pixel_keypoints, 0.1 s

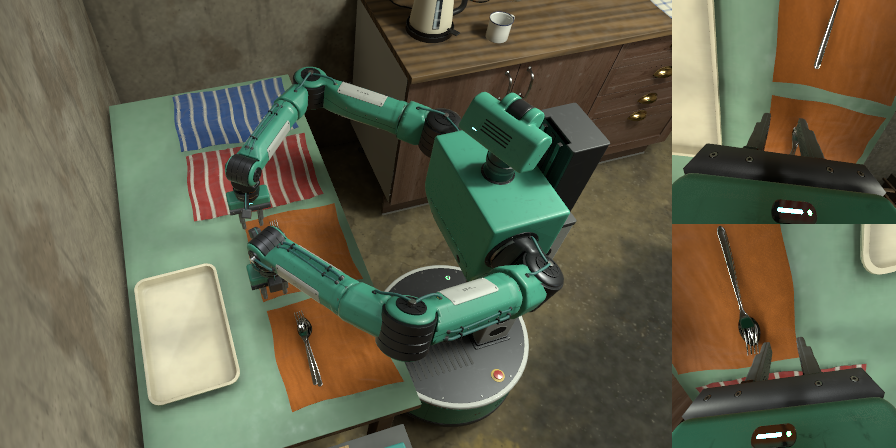R -237 -4 1575, -1 63 77, -96 21 -18, 37. L -154 168 1400, -2 57 82, 95 -23 19, 39. Base. Camera 2139, 2 -60 -80

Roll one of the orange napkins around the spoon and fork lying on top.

R412455501426494501406500501 L432549525447581523424589523 B500500500
